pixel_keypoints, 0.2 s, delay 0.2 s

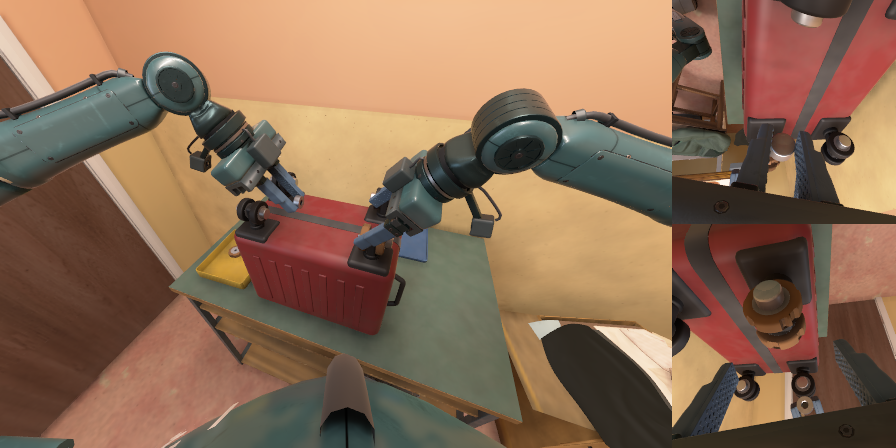R 58 -8 374, -53 39 75, -34 72 -61, 88. L -77 -43 396, 54 60 59, 32 -80 51, 21. Base. Head 2 41. Camera 591, 0 -76 -65

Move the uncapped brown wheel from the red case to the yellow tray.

R593438506540463504524531505 L398375491456451480451464507 B500500500
